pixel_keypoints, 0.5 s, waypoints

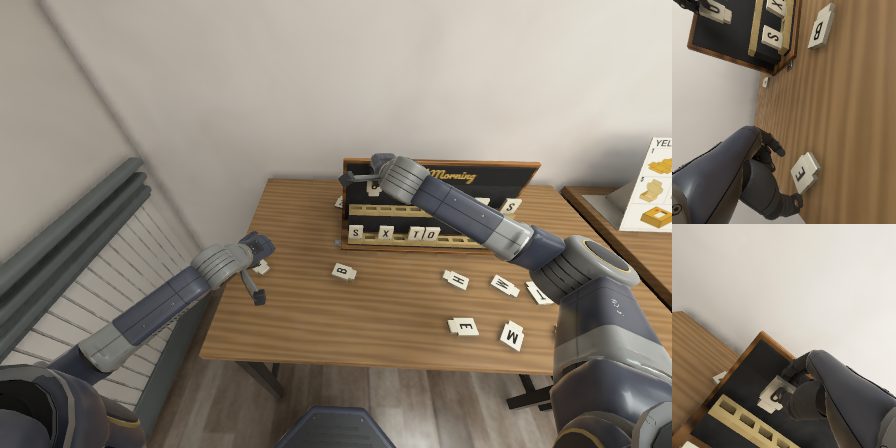R 109 -112 662, 2 35 94, -1 -94 35, 4, tips 17 51 120, 21 71 126, 3 71 126, -10 40 66, -21 39 60. L -228 101 695, -40 34 85, -65 55 -53, 38, tips 15 -10 124, 15 -83 125, 7 -43 74, -10 -40 66, -21 -39 60. Base. Camera 1417, 0 -69 -72

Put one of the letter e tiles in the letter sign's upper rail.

R545407522537447521538439516t501513493i500490498m500495498l500500499 L427538508412563504430542510t500501500i500499500m500500500r500501500l500500500 B500500500
